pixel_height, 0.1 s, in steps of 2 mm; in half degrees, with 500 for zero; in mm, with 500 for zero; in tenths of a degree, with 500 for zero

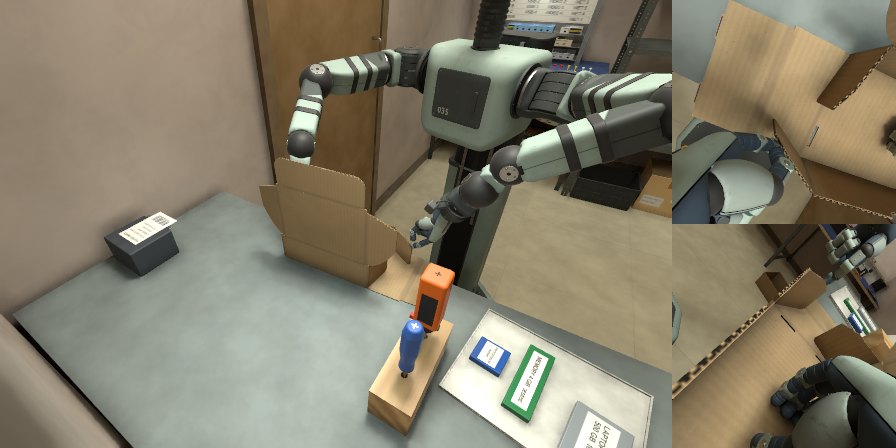R -16 575 664, -3 100 1, 82 3 -57, 26, tips 13 20 105, 18 59 105, 3 58 105, -10 59 102. L 163 489 633, -67 32 67, -24 -95 22, 0, tips 28 -66 80, 23 -93 102, 5 -33 54, -9 -32 50. Base. Camera 1391, -1 61 79, 100 2 0

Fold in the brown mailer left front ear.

R333246403501500501505t500499500i500510501m500500500r500500500 L394224451498501503500t500500500i501500500m500500500r500501501 B500500500
